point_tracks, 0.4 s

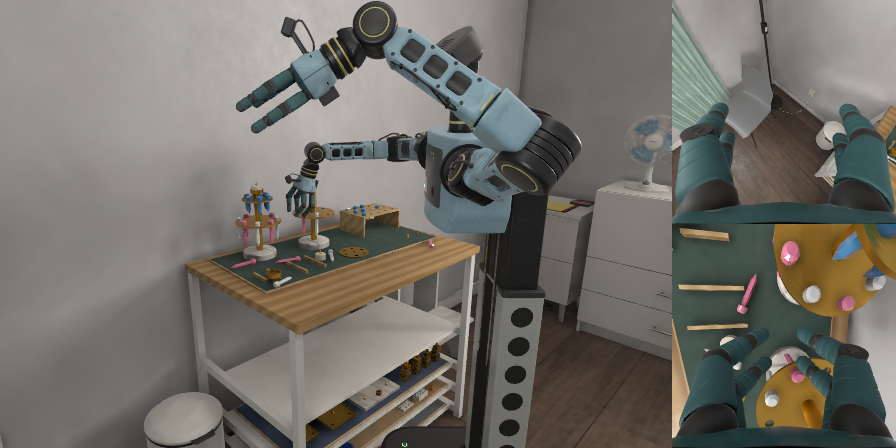R -140 -48 1710, -30 92 27, -63 -40 66, 28, tips 18 -23 131, 19 22 131, -19 22 131, -19 -22 131. L -123 -178 754, -84 52 16, 1 -28 96, 112, tips 19 66 131, 19 -66 131, -19 -66 131, -19 66 131. Base. Camera 606, 0 -96 -28
0: (305.6, 178.6, 1.678)
1: (300.2, 212.4, 1.694)
2: (292.4, 207.3, 1.726)
3: (0.018, -0.023, 0.131)
4: (0.019, 0.022, 0.131)
5: (-0.019, 0.022, 0.131)
6: (-0.019, -0.022, 0.131)
10: (320.8, 68.4, 0.735)
11: (264.5, 109.6, 0.817)
12: (250.9, 114.2, 0.691)
13: (0.019, 0.066, 0.131)
14: (0.019, -0.066, 0.131)
15: (-0.019, -0.066, 0.131)
16: (-0.019, 0.066, 0.131)
base: (0.000, 0.000, 0.000)

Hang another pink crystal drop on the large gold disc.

0: (318.3, 213.7, 1.660)
1: (298.0, 242.2, 1.646)
2: (294.9, 237.1, 1.690)
3: (0.018, -0.023, 0.132)
4: (0.019, 0.022, 0.132)
5: (-0.019, 0.023, 0.132)
6: (-0.019, -0.023, 0.131)
10: (320.8, 68.4, 0.735)
11: (264.5, 109.7, 0.817)
12: (250.9, 114.1, 0.691)
